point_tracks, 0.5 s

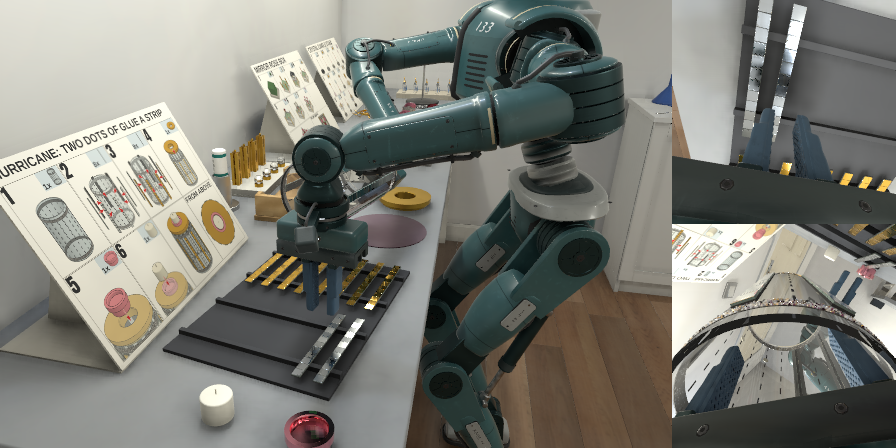R 21 -81 948, -55 34 -76, 65 75 -13, 82. L -18 107 744, 0 92 39, -91 -16 37, 19. Base. Camera 459, 0 -92 -40
0: (380.6, 159.2, 1.039)
1: (327.9, 154.9, 0.954)
2: (366.1, 198.4, 0.941)
10: (321.0, 220.1, 0.697)
11: (308.8, 298.1, 0.751)
12: (335.0, 304.3, 0.737)
base: (0.000, 0.000, 0.000)

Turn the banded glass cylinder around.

0: (380.9, 159.0, 1.039)
1: (323.3, 147.8, 0.956)
2: (371.6, 203.4, 0.938)
10: (325.2, 241.2, 0.706)
11: (312.8, 316.8, 0.761)
12: (338.9, 323.1, 0.747)
base: (0.000, 0.000, 0.001)
